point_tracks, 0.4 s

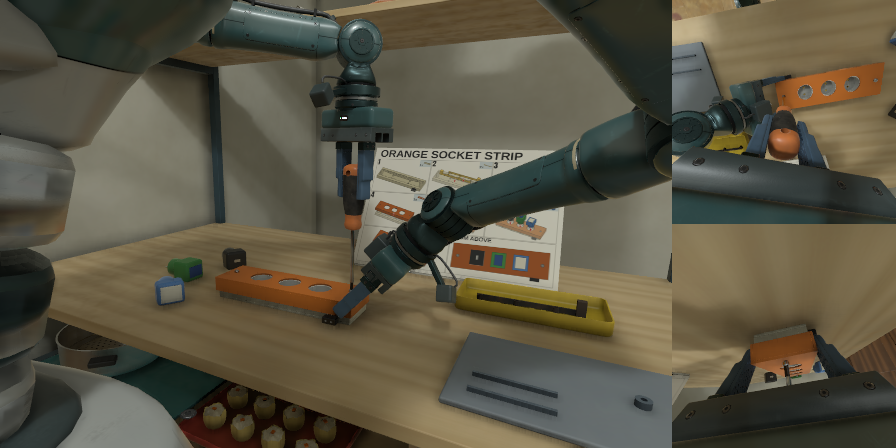R 29 122 657, -62 65 44, -44 17 -88, 78. L 27 -52 624, -2 98 19, -65 -16 74, 33. Base. Camera 281, 1 -98 -20
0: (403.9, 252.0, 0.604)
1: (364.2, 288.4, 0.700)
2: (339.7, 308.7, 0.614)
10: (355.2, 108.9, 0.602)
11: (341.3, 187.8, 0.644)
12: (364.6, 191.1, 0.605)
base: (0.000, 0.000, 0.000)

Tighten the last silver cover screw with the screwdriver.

0: (403.7, 252.0, 0.605)
1: (363.1, 289.5, 0.696)
2: (341.1, 307.7, 0.619)
10: (356.6, 110.3, 0.601)
11: (354.8, 190.0, 0.634)
12: (352.1, 191.5, 0.615)
